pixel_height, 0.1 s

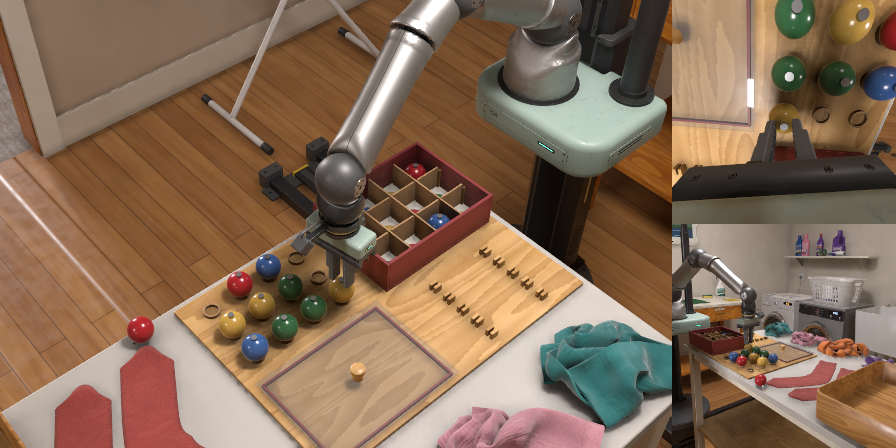R -2 1205 1055, 0 100 0, -78 0 62, 20. Base. Camera 1275, -1 72 70, 100 1 0

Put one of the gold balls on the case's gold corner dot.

R340275071500500500480
